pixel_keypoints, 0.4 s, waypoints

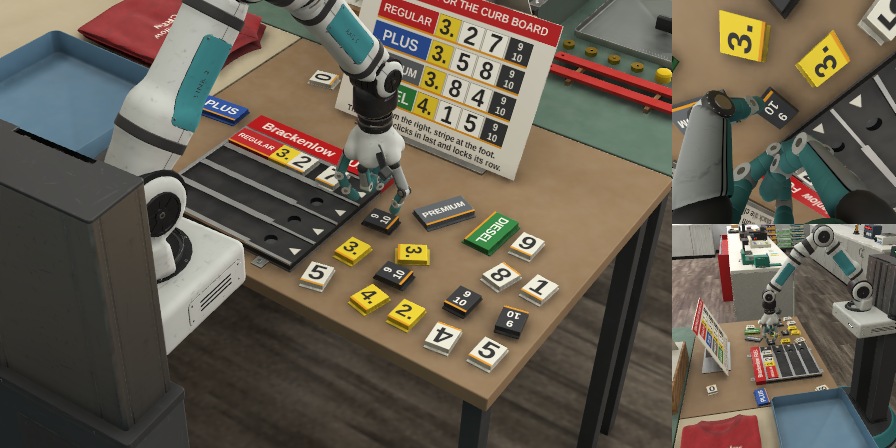R 67 -52 1992, 1 78 63, -71 -44 55, 61, tips 0 -49 146, -20 7 93, 20 27 146, -19 26 147, 13 4 121. Base. Camera 1280, 0 -78 -63

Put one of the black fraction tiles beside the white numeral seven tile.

R540383501560478503519455499t500500500i500500500m500500500r500500500l502500498
